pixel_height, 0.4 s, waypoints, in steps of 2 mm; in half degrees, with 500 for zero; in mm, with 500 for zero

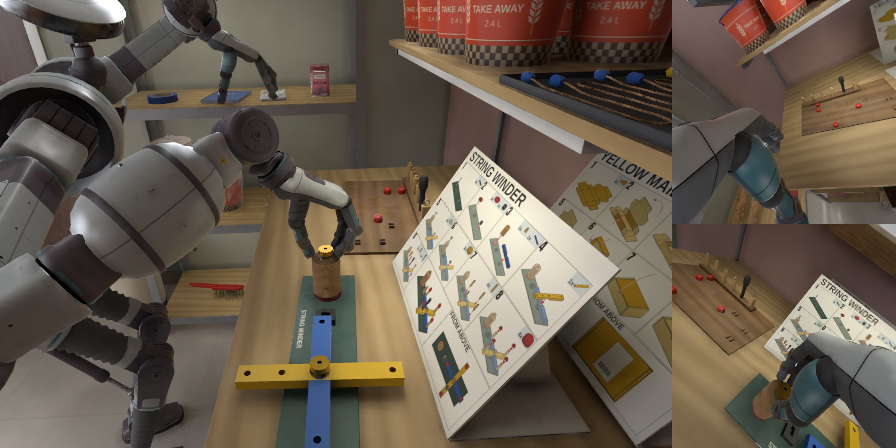R -33 389 645, 1 100 1, 97 -1 23, 33, tips 21 31 154, 34 85 155, 9 85 154. L -248 203 1147, 0 100 0, -91 0 -41, 119, tips 21 14 152, 30 -130 154, 6 -130 154. Camera 1406, -1 47 88, 100 2 0

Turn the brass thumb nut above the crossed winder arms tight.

R322245508500500500486t500509500i500491500m500498500 L247094602
